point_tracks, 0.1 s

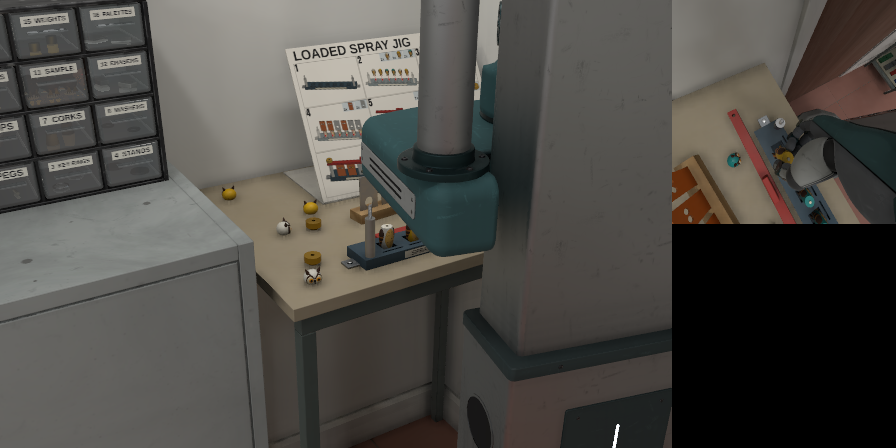R 282 -94 1277, -41 46 79, 62 77 -13, 8, tips 17 48 120, 23 70 99, 5 73 105. Base. Camera 551, -2 -91 -42
0: (542.9, 129.4, 1.182)
1: (493.5, 162.0, 1.279)
2: (504.2, 174.6, 1.275)
3: (0.017, 0.048, 0.120)
4: (0.023, 0.070, 0.099)
5: (0.005, 0.073, 0.105)
base: (0.000, 0.000, 0.000)

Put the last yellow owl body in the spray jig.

0: (543.4, 148.2, 1.192)
1: (496.4, 180.3, 1.289)
2: (503.7, 189.2, 1.287)
3: (0.018, 0.056, 0.115)
4: (0.023, 0.069, 0.099)
5: (0.005, 0.072, 0.105)
